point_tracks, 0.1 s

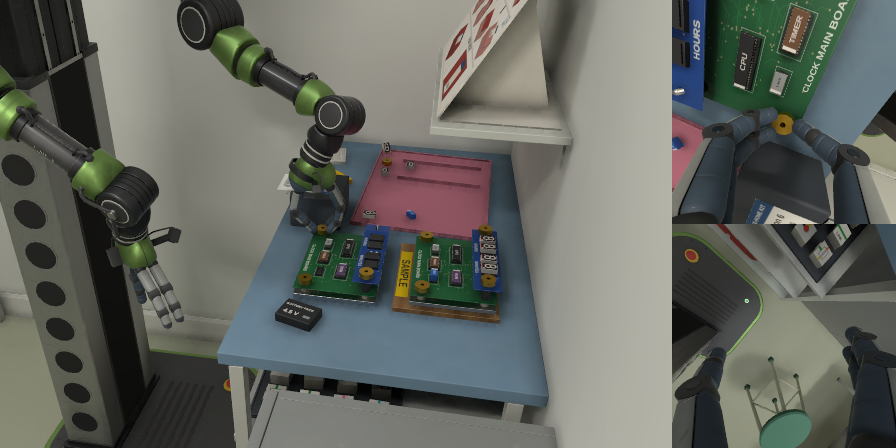R -326 149 1154, 22 91 34, 60 15 -79, 126, tips 0 -75 146, 12 74 147, -12 74 147. L -29 2 1282, 15 85 51, -99 16 2, 16, tips 0 17 145, 12 -15 146, -12 -15 146. Base. Camera 1503, 2 -86 -51
0: (133.2, 245.6, 1.112)
1: (140.4, 295.5, 1.211)
2: (170.9, 316.0, 1.096)
3: (0.000, -0.075, 0.146)
4: (0.012, 0.074, 0.147)
5: (-0.012, 0.074, 0.147)
10: (310.7, 170.9, 1.221)
11: (311.9, 225.2, 1.283)
12: (329.3, 222.3, 1.282)
13: (0.000, 0.017, 0.145)
14: (0.012, -0.015, 0.146)
15: (-0.012, -0.015, 0.146)
base: (0.000, 0.000, 0.000)

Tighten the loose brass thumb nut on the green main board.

0: (133.2, 245.5, 1.112)
1: (140.5, 295.4, 1.211)
2: (171.0, 316.0, 1.096)
10: (312.0, 168.1, 1.230)
11: (316.0, 222.7, 1.288)
12: (325.0, 223.9, 1.278)
13: (0.000, 0.008, 0.141)
14: (0.012, -0.007, 0.144)
15: (-0.012, -0.009, 0.145)
